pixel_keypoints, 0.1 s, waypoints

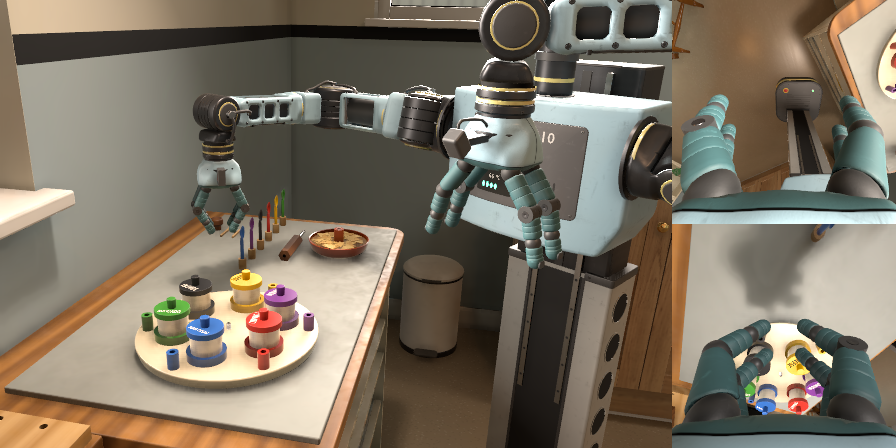R -229 0 1197, -2 95 32, 96 -7 27, 27, tips 19 -21 131, 19 22 131, -19 21 131, -19 -21 131. L 172 12 667, -2 94 33, -68 -25 69, 112, tips 19 66 131, 19 -66 131, -19 -66 131, -19 66 131. Base. Camera 561, 2 -94 -33

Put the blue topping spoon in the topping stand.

R398401576387481582412484567t500500500i500500500m500501500r500500500 L664354500605492500706539500 B500500501
